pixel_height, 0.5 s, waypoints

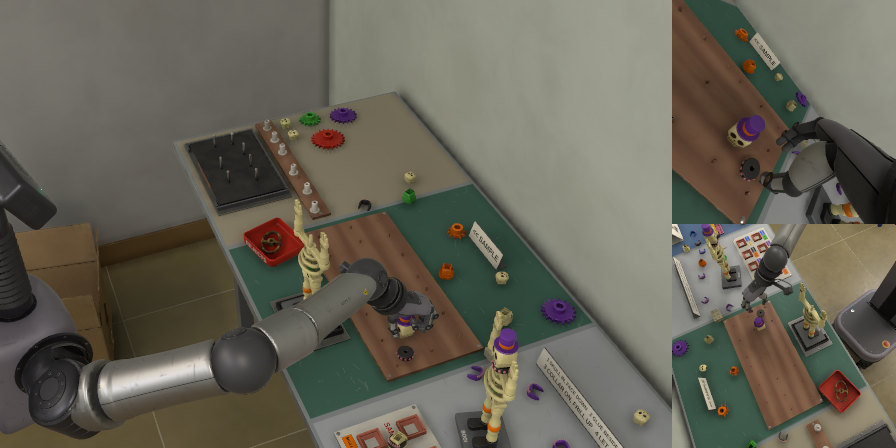R 142 1175 1061, 0 100 0, 92 0 40, 39, tips 13 14 104, 20 65 105, 6 65 105, -8 34 55. Base. Camera 1245, 1 66 75, 100 -1 0

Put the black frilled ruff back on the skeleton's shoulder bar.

R405350012500500500499t500500500i500500500m500500500r500500500 B500500500
